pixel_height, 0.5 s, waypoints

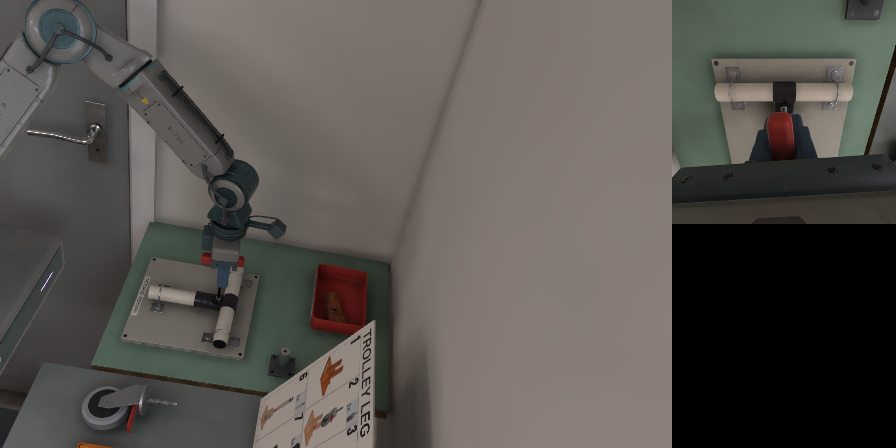R -41 937 892, 0 100 0, 3 0 -100, 17. Base. Camera 1041, 12 65 75, 98 -19 0

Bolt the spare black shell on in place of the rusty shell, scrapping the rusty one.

R222276102500471500483 B500500500
